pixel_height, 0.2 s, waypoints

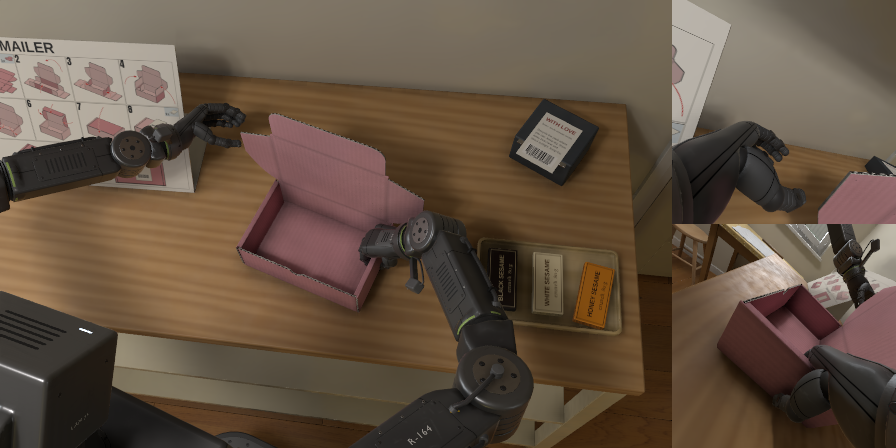R 6 1126 489, 0 100 0, -91 0 40, 3, tips 11 33 103, 17 49 104, 4 49 104, -10 49 101, -23 49 91. L -247 996 711, 91 41 -5, -5 -1 -100, 44, tips 12 -11 104, 17 -67 105, 4 -68 105, -11 -68 102, -23 -70 91. Base. Camera 1140, -6 89 45, 100 6 0

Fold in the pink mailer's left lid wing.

R378266008501500499497t505536477i500480490m500490495r500496499l500499500 L240129144500499500501t500500500i500500500r500500500l500501500 B500500500
